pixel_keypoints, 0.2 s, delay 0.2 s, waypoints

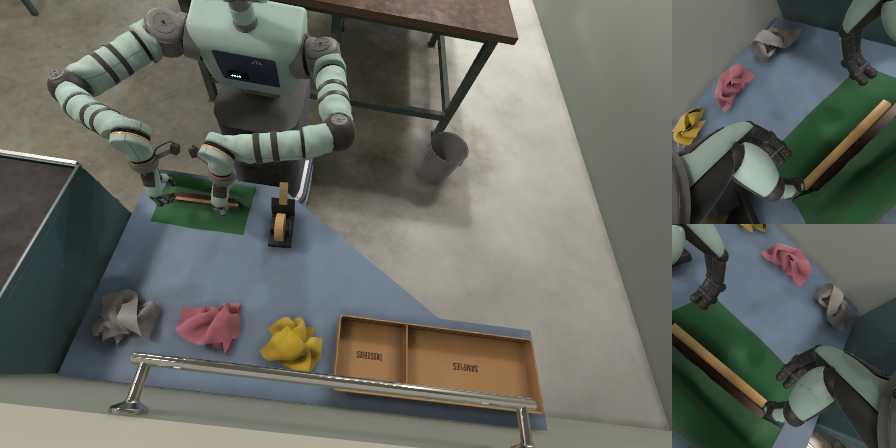R -473 -94 868, 1 6 100, -15 99 -5, 28, tips 13 19 104, 18 60 105, 3 60 105. L -322 -71 876, -13 3 99, 15 -99 5, 28, tips 12 -19 104, 17 -60 105, 3 -60 105. Base. Camera 875, 11 -43 -90

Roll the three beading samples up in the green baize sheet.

R309435498336449501330476485t500498500i500500500m500502500 L377451498389461501384488485t500502500i500499500m500499500 B500500500
